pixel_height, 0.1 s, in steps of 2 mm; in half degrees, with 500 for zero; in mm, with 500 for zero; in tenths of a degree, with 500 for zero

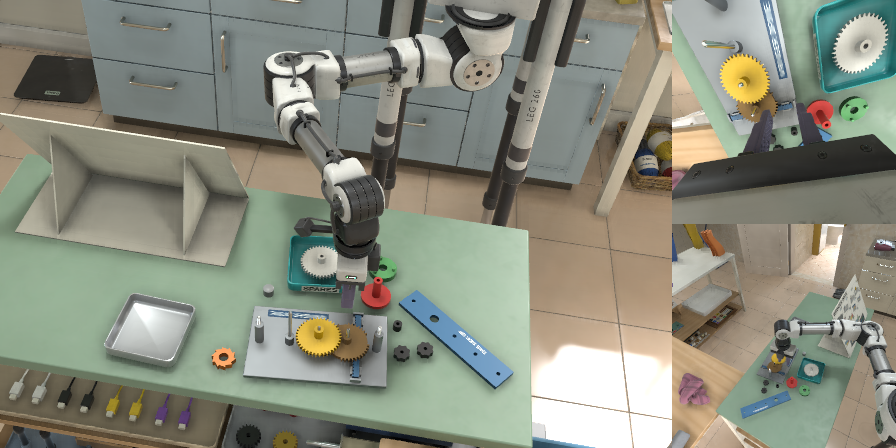R 82 1051 855, 0 100 1, 6 -1 100, 34. Base. Camera 2008, 4 72 69, 100 -6 0

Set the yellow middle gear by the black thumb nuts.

R328305480499500500500 B500500500
